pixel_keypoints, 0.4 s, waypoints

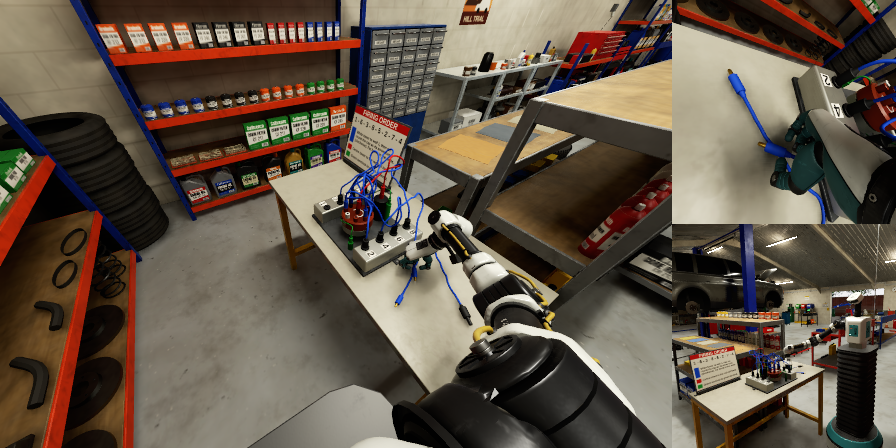R 289 166 857, 12 73 67, -99 1 17, 16, tips 17 25 106, 17 69 107, 6 43 74, -10 40 66, -21 39 60. Base. Head -30 42. Camera 725, 0 -74 -67

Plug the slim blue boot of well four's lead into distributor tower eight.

R580538516583570513570569515t500499500i500501500m500500500r500500499l500500500 B500500500
